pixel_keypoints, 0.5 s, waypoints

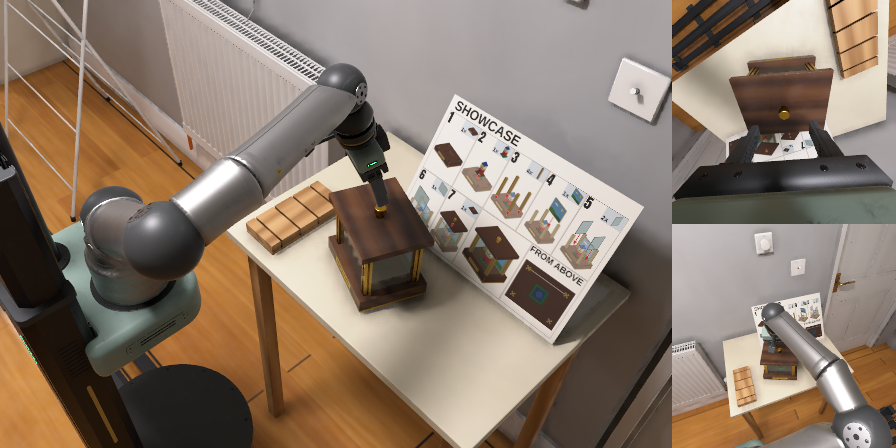R 66 -69 1180, 25 60 76, -34 -68 65, 70. Camera 1850, 1 -69 -72

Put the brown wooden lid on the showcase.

done
